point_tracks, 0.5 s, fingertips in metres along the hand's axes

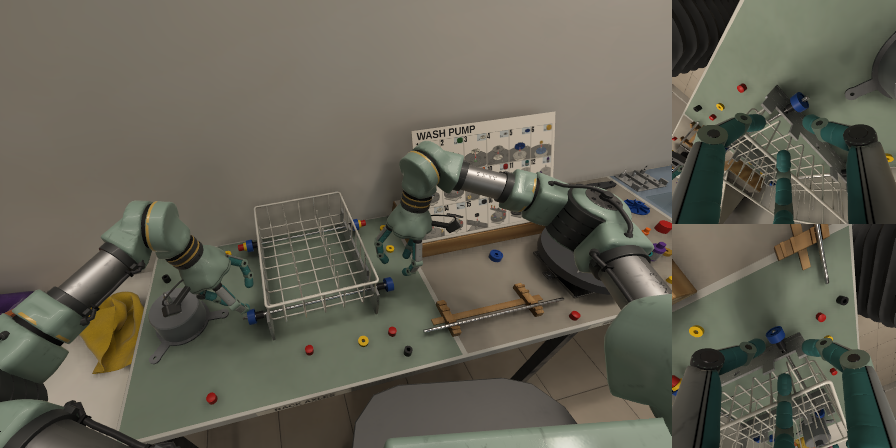R 147 84 733, -9 82 57, -63 40 -66, 48, tips 0 -33 147, 27 16 147, -27 16 147. L -205 153 667, 37 63 68, -92 31 22, 49, tips 0 33 147, 28 -16 147, -28 -17 147. Base. Camera 1571, -2 -72 -69
0: (410.1, 216.6, 0.664)
1: (405.7, 252.6, 0.755)
2: (391.1, 266.5, 0.710)
3 thumb: (0.000, -0.033, 0.147)
4 index: (0.027, 0.016, 0.147)
5 middle: (-0.027, 0.016, 0.147)
10: (200.0, 264.4, 0.585)
11: (223.8, 299.5, 0.675)
12: (251.9, 291.0, 0.659)
13 thumb: (0.000, 0.033, 0.147)
14 index: (0.028, -0.016, 0.147)
15 middle: (-0.028, -0.017, 0.147)
base: (0.000, 0.000, 0.000)

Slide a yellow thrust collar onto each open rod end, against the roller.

0: (405.5, 235.6, 0.572)
1: (385.6, 253.4, 0.688)
2: (397.8, 281.6, 0.650)
3 thumb: (0.000, -0.032, 0.147)
4 index: (0.028, 0.016, 0.147)
5 middle: (-0.028, 0.016, 0.147)
10: (278.6, 214.9, 0.582)
11: (271.2, 251.6, 0.675)
12: (300.9, 259.6, 0.660)
